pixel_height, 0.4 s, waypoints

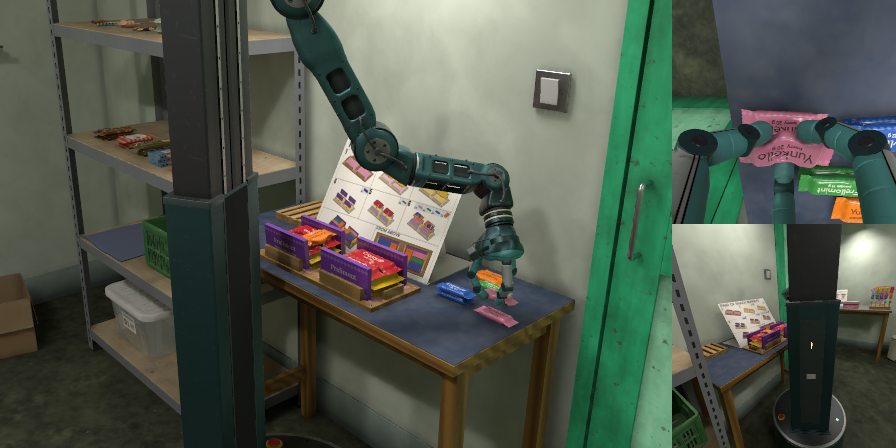R 346 670 1395, 0 100 0, -20 0 98, 25, tips 0 -20 152, 19 11 152, -18 10 152. Base. Camera 730, 0 34 94, 100 -1 0

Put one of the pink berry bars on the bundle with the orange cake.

R470280079506541486498t500501500i500500500m501499499 B500500500
